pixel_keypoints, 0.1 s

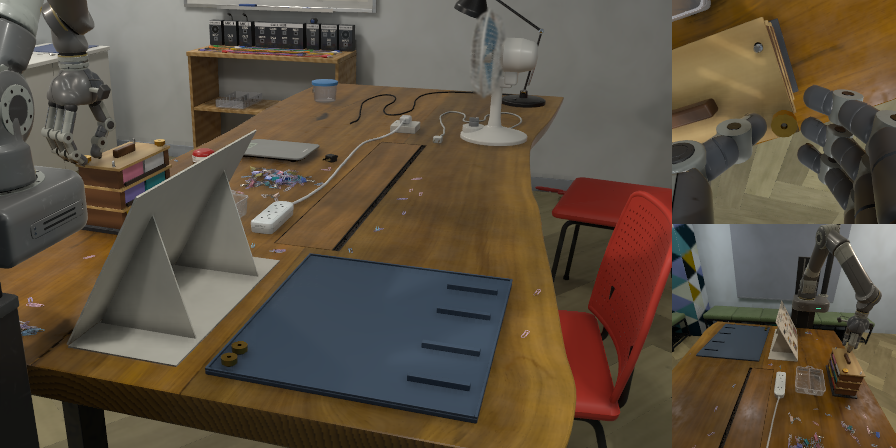R -535 -155 1638, 0 94 35, -64 27 -72, 30, tips 0 -28 176, 30 25 178, 0 26 178, -30 25 178. Base. Camera 609, 0 -94 -35

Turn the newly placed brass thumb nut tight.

R243306500256386501243393499t500500500i500500500m500500500r500500500 B500500500
